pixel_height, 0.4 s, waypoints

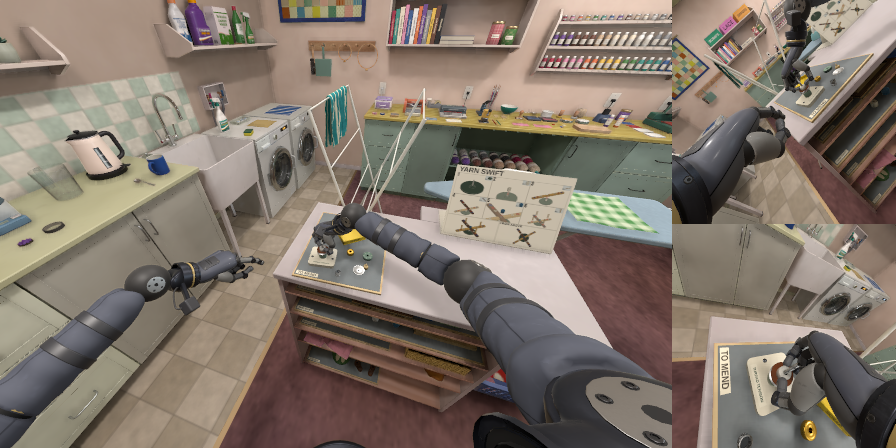R -48 574 545, -10 99 -8, -64 0 77, 10, tips 17 27 106, 18 61 107, 6 44 71, -10 40 63, -21 39 57. L -265 530 393, 22 94 27, -57 35 -74, 0, tips 33 -78 95, 29 -109 121, 6 -40 64, -9 -37 59, -22 -37 54. Base. Head -17 40. Camera 629, 0 64 77, 100 0 0

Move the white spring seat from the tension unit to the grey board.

R321247062500500500496t500502500i500497499m500500495r500500496l500500497 L242277099t500499500i500500501m500500500r500500500l500499500 B500500500 E501500
